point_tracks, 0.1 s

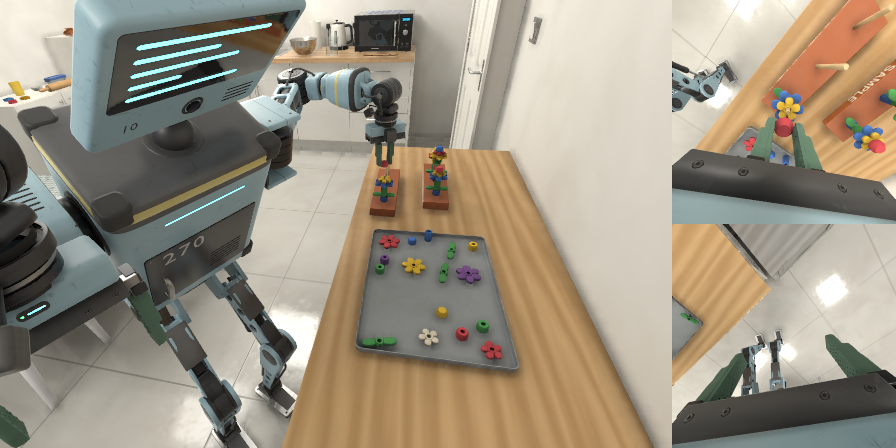R -226 139 311, 5 81 58, -64 47 -61, 110. L 153 -200 1064, 5 82 57, 95 -21 22, 25. Base. Camera 1429, -5 -81 -58
0: (12.4, 281.6, 0.241)
1: (158.5, 327.2, 0.350)
2: (4.2, 433.4, 0.271)
10: (384.5, 122.5, 0.995)
11: (389.8, 158.7, 1.069)
12: (376.6, 161.2, 1.058)
base: (0.000, 0.000, 0.000)

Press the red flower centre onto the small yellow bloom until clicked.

0: (12.9, 282.0, 0.241)
1: (158.8, 327.6, 0.350)
2: (4.5, 433.8, 0.271)
10: (384.2, 121.3, 0.998)
11: (389.1, 157.5, 1.071)
12: (376.6, 159.9, 1.062)
